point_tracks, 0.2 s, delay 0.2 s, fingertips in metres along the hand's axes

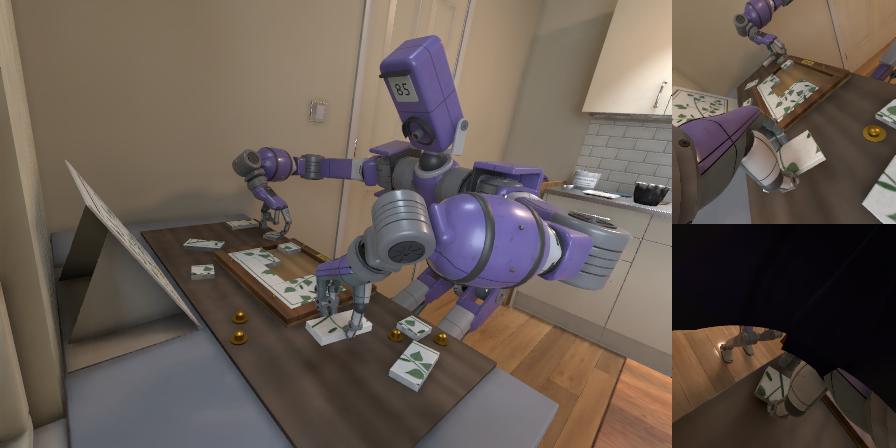R -200 14 1029, -11 95 30, 91 22 -34, 56, tips 15 11 124, 24 82 125, 6 83 125, -10 40 66. L 6 157 518, -13 95 28, 56 30 -77, 45, tips 15 -16 124, 24 -76 125, 7 -76 125, -10 -43 56. Base. Camera 383, 11 -95 -30
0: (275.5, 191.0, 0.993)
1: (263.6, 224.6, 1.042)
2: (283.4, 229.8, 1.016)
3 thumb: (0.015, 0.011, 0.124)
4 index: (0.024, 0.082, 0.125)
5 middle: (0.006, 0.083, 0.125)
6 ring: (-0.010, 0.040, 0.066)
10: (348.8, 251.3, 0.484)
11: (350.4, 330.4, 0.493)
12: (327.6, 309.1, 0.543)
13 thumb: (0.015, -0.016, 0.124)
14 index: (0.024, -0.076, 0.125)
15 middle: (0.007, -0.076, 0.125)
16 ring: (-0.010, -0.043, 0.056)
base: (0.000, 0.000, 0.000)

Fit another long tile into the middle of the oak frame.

0: (275.4, 191.1, 0.993)
1: (263.5, 224.6, 1.042)
2: (283.4, 229.8, 1.016)
6 ring: (-0.010, 0.040, 0.065)
10: (320.0, 222.5, 0.593)
11: (309.3, 286.8, 0.596)
12: (311.2, 276.2, 0.645)
13 thumb: (0.016, -0.028, 0.123)
14 index: (0.023, -0.070, 0.125)
15 middle: (0.006, -0.071, 0.124)
